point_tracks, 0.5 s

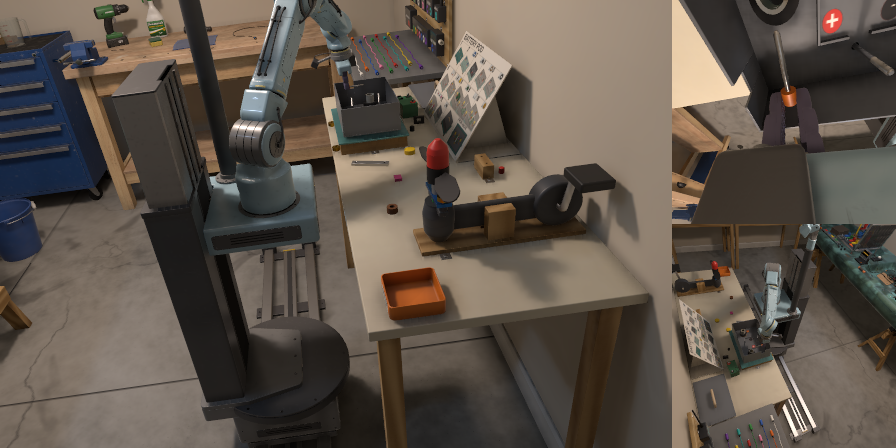R 35 -471 1849, 18 83 52, 9 52 -85, 12. Base. Camera 1539, -11 -85 -52
0: (339.0, 47.8, 1.786)
1: (344.8, 81.9, 1.862)
2: (345.8, 84.8, 1.835)
base: (0.000, 0.000, 0.000)

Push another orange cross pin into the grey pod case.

0: (339.8, 55.0, 1.797)
1: (345.7, 89.1, 1.869)
2: (346.3, 91.0, 1.852)
